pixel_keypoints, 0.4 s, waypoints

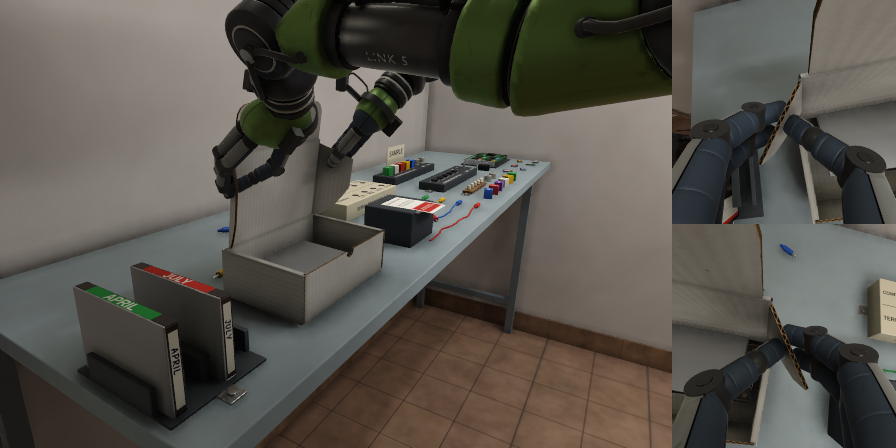R -2 -115 792, -56 60 57, 34 -47 82, 0, tips 0 -7 144, 12 6 146, -12 11 147. L -134 -55 596, -57 59 56, 70 -1 72, 0, tips 0 8 143, 12 -5 145, -12 -12 146. Camera 315, 1 -95 -30

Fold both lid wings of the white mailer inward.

R539330482494407483501405483t500511495i500491496m500486494 L457343513415435514406440511t500493497i500509495m500511496
